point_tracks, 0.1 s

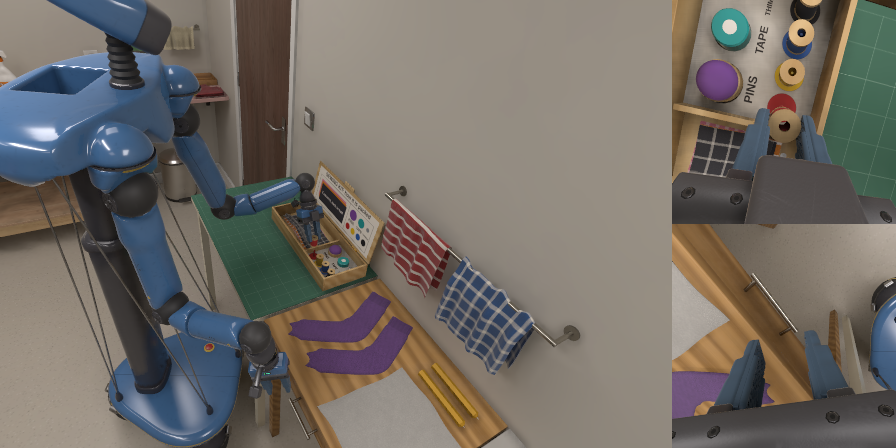R -156 444 1079, 16 78 60, -99 15 7, 40. L -89 53 1581, 13 95 29, -83 27 -49, 29. Base. Camera 1108, 10 -79 -60
0: (266.0, 360.8, 1.006)
1: (288.5, 384.5, 1.077)
2: (266.9, 387.1, 1.081)
10: (308.2, 207.4, 1.546)
11: (307.4, 237.9, 1.569)
12: (317.9, 234.4, 1.593)
base: (0.000, 0.000, 0.000)

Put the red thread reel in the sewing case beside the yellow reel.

10: (308.7, 208.5, 1.544)
11: (308.5, 238.8, 1.569)
12: (317.8, 235.8, 1.590)
